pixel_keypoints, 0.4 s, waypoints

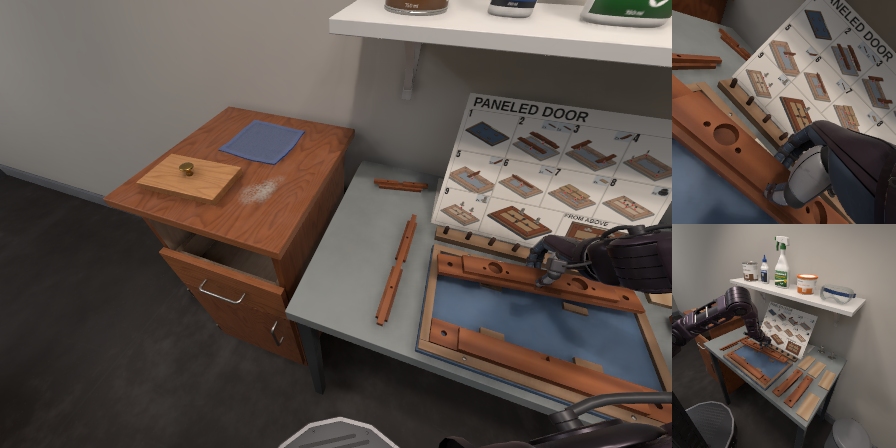R 384 90 525, -1 67 75, 22 -73 65, 25, tips 13 15 105, 19 52 106, 5 52 105, -8 36 47, -19 35 43. Base. Camera 515, 0 -67 -74

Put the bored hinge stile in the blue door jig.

R738512536700580540698561520t500516497i499493497m500491496r500500500l500500500 B500500500
